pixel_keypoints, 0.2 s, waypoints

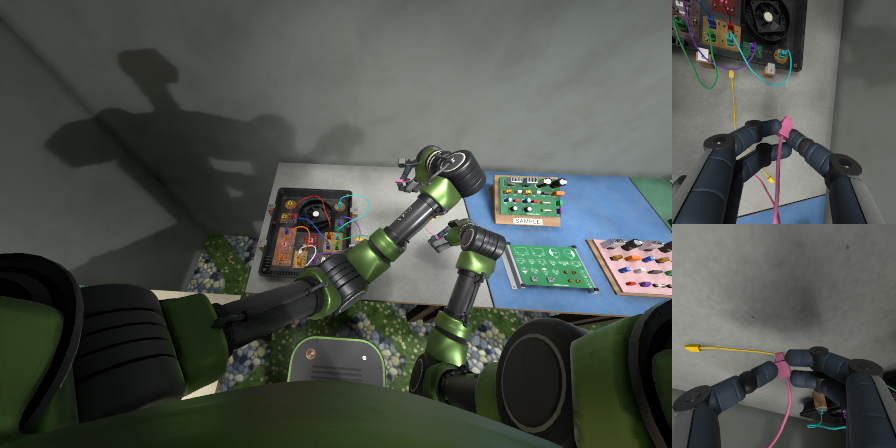R 347 50 818, -29 21 93, -68 64 -36, 8, tips 0 -14 129, 12 10 130, -12 12 130. L 207 -131 712, -25 18 95, 7 -98 21, 0, tips 0 10 146, 12 -11 145, -12 2 138. Base. Camera 802, 0 -52 -85

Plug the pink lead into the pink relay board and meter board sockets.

R619522576591526556589530559t500506497i500496497m500495497 L605392422575413433574423433t500480490i500525486m500504498 B500500500
